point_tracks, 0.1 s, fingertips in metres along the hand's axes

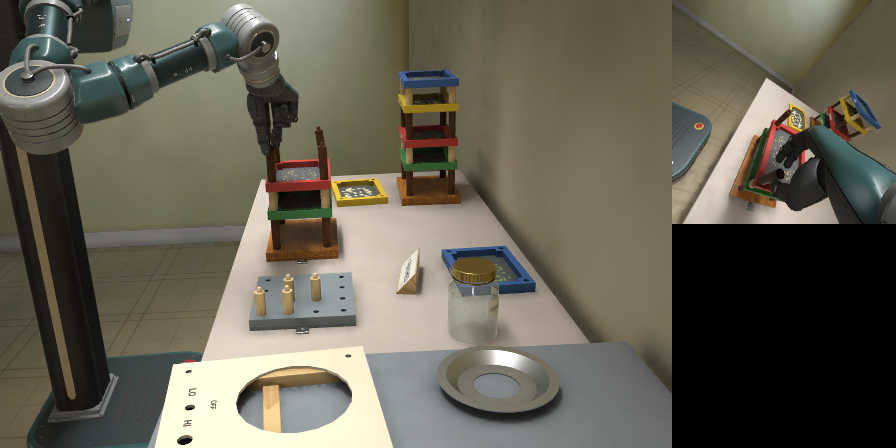R -120 -141 1178, 5 94 33, 17 -33 93, 23, tips 15 28 124, 24 66 125, 6 66 125, -10 42 58, -21 39 54. Base. Camera 469, -4 -94 -33
0: (261.5, 74.3, 1.138)
1: (264.1, 146.1, 1.157)
2: (270.5, 140.6, 1.198)
3 thumb: (0.015, 0.028, 0.124)
4 index: (0.024, 0.066, 0.125)
5 middle: (0.006, 0.066, 0.125)
6 ring: (-0.010, 0.042, 0.058)
7 little: (-0.021, 0.039, 0.054)
base: (0.000, 0.000, 0.000)

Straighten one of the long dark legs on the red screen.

0: (268.5, 53.9, 1.146)
1: (270.8, 125.6, 1.165)
2: (277.1, 120.7, 1.206)
3 thumb: (0.015, 0.027, 0.124)
6 ring: (-0.010, 0.039, 0.062)
7 little: (-0.021, 0.039, 0.056)
